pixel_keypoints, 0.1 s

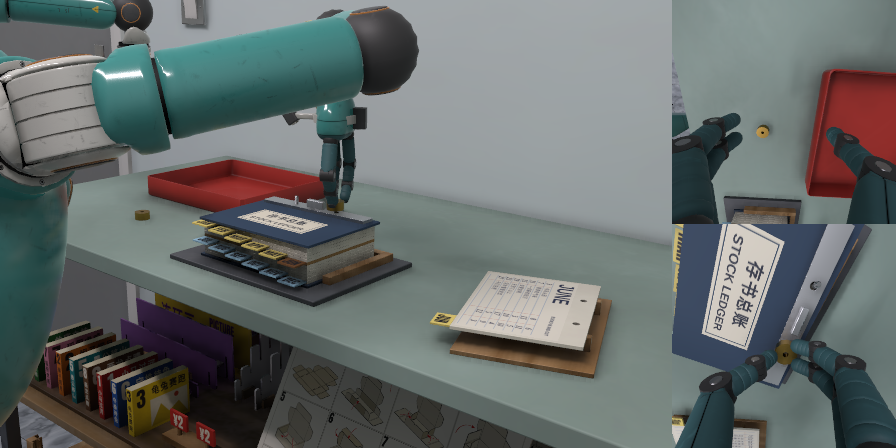R -1 -45 1247, -1 96 27, 24 -26 93, 14, tips 0 -16 145, 12 15 146, -12 15 145. L -364 -148 1523, -2 96 28, 64 -20 74, 94, tips 0 56 146, 12 -55 147, -12 -55 147. Base. Camera 406, 1 -96 -28

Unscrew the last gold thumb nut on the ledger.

R499339501499459506498455496t500504498i500497498m500498500 L300281500328373501276385499t500500500i500500500m500500500 B500500500
